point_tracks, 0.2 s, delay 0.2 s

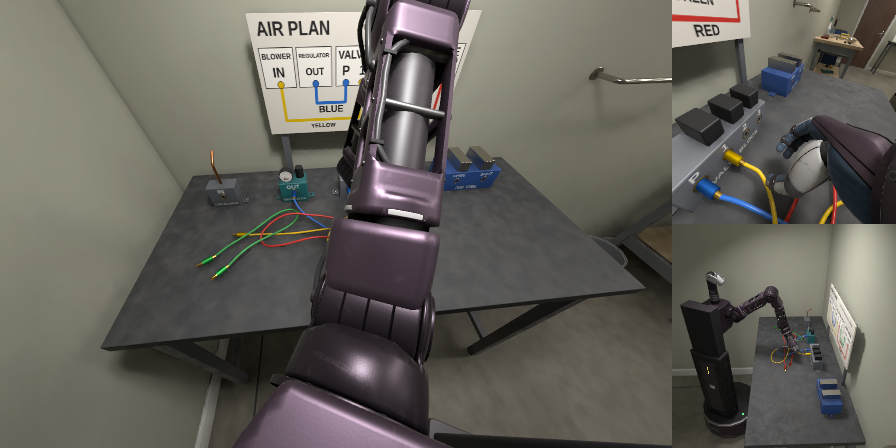R 105 -92 664, -17 22 96, 98 -5 18, 29, tips 13 19 104, 20 60 105, 5 60 105, -8 34 56, -18 33 50. Base. Head -71 48. Camera 531, 0 -67 -74
0: (386.1, 174.7, 0.549)
1: (362.5, 192.0, 0.660)
2: (378.2, 191.6, 0.669)
3: (0.013, 0.019, 0.104)
4: (0.020, 0.060, 0.105)
5: (0.005, 0.060, 0.105)
6: (-0.008, 0.034, 0.056)
7: (-0.018, 0.033, 0.050)
base: (0.000, 0.000, 0.000)
head: (-1.241, 0.835)

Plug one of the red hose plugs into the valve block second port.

0: (386.5, 175.6, 0.545)
1: (362.5, 192.2, 0.656)
2: (378.1, 191.6, 0.666)
5: (0.006, 0.061, 0.105)
